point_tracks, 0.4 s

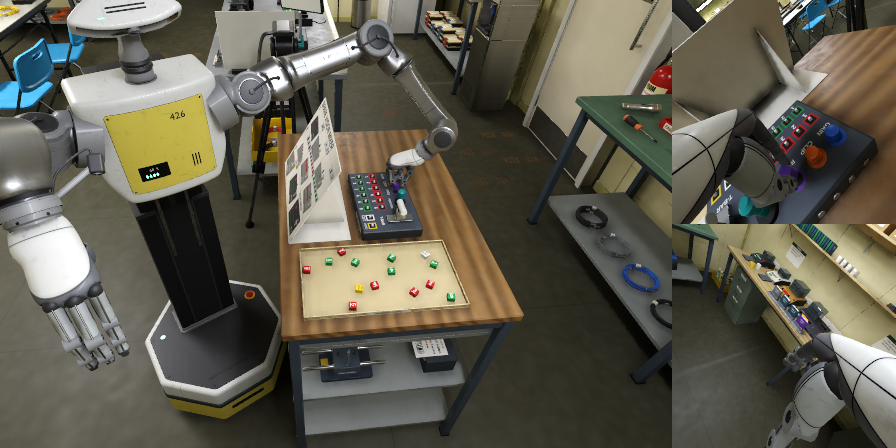R -314 124 548, -3 72 69, 57 58 -58, 104, tips 9 -10 133, 25 112 135, 7 113 135, -11 113 131. L 201 -135 1349, -4 73 69, 99 12 -7, 6, tips 16 -35 134, 17 -65 135, 7 -49 68, -11 -47 60. Base. Camera 899, 3 -72 -69
0: (64.2, 255.1, 0.465)
1: (92.2, 284.0, 0.584)
2: (113.6, 349.8, 0.512)
3: (0.009, -0.010, 0.133)
4: (0.025, 0.112, 0.135)
5: (0.007, 0.113, 0.135)
6: (-0.011, 0.113, 0.131)
10: (401.2, 151.7, 1.267)
11: (399.5, 182.8, 1.348)
12: (391.8, 181.9, 1.350)
13: (0.016, -0.035, 0.134)
14: (0.017, -0.065, 0.135)
15: (0.007, -0.049, 0.068)
16: (-0.011, -0.047, 0.060)
base: (0.000, 0.000, 0.000)

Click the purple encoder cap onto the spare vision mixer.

0: (64.1, 255.1, 0.465)
1: (92.1, 284.1, 0.584)
2: (113.6, 349.8, 0.512)
10: (401.0, 153.6, 1.272)
11: (398.5, 184.4, 1.354)
12: (392.5, 183.7, 1.355)
13: (0.022, -0.072, 0.117)
14: (0.024, -0.030, 0.117)
